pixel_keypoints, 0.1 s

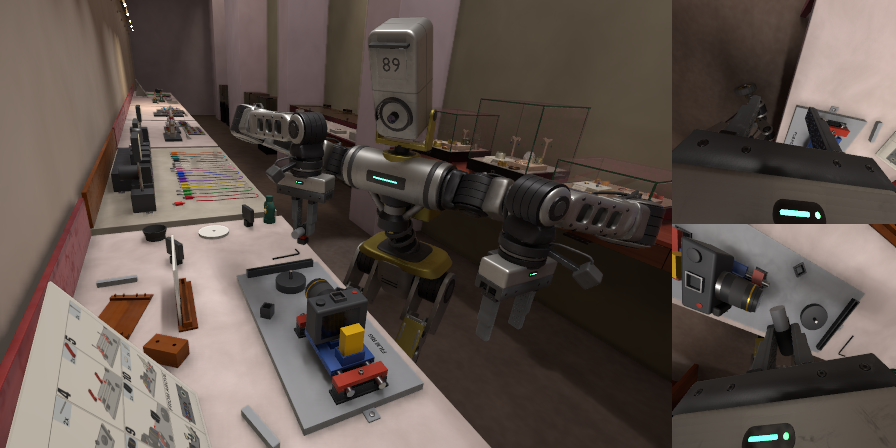R -69 8 772, -7 92 39, -90 -23 38, 21. L 261 160 567, -7 92 38, -89 12 -44, 64. Base. Camera 1354, 7 -92 -38

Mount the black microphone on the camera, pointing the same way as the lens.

R480431445485517455470515439 L682549499644659500680640500 B500500500
